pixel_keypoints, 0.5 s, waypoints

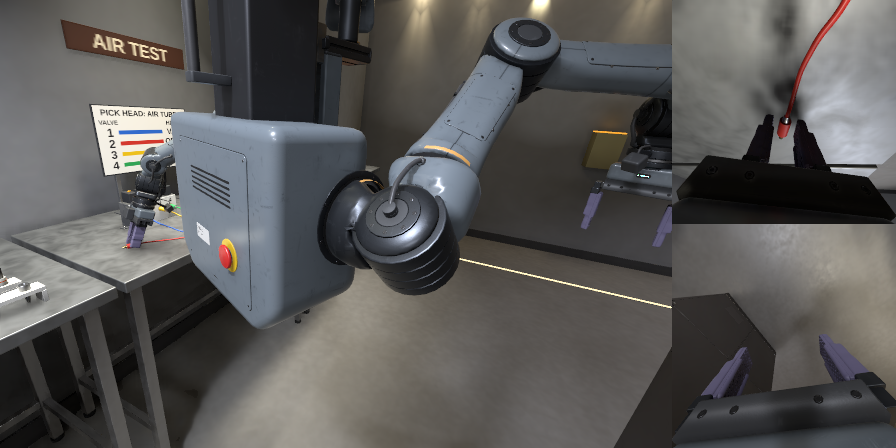R 548 12 577, -7 94 35, -68 -30 67, 94. L -677 61 1002, -30 95 7, 74 28 -61, 30. Base. Camera 470, 7 -94 -35

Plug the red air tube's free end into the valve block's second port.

R808415501 L308475500300527510298524491 B500500500
